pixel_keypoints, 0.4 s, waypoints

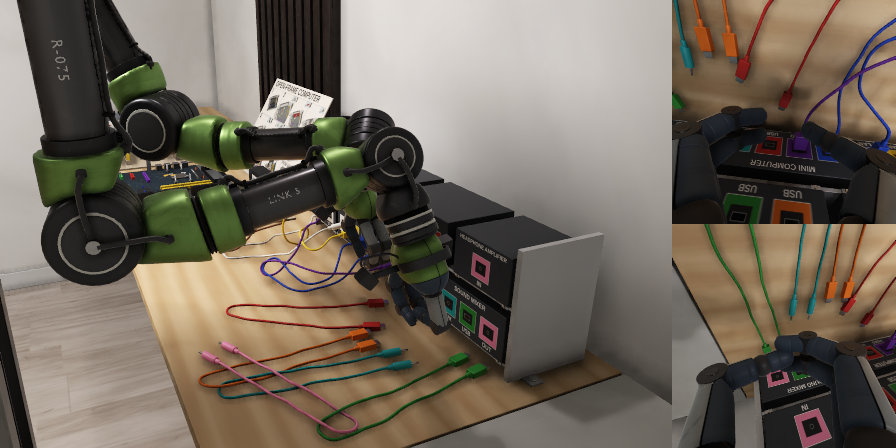R 113 134 836, 8 78 62, -46 -53 72, 0, tips 0 0 122, 12 0 127, -12 0 126. L 55 65 1055, 15 93 35, -40 -26 88, 33, tips 0 26 129, 12 -25 130, -12 -24 130. Base. Camera 1305, 0 -93 -36

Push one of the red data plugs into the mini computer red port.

R581547499585651499577637499t500495504i500504504m500504504 L528468492531558491544572495t500498499i500501500m500501499 B500500500
